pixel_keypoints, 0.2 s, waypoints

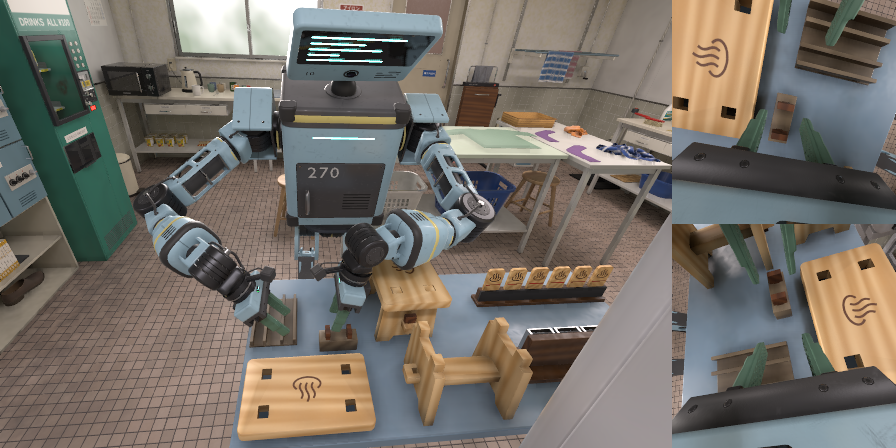R -121 222 756, 61 65 46, 9 52 -85, 50. L 0 216 761, -30 84 46, -9 -51 86, 47. Base. Camera 676, 4 -86 -51

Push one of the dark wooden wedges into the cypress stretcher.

R409599500 L513589515497629514499662515 B500500500
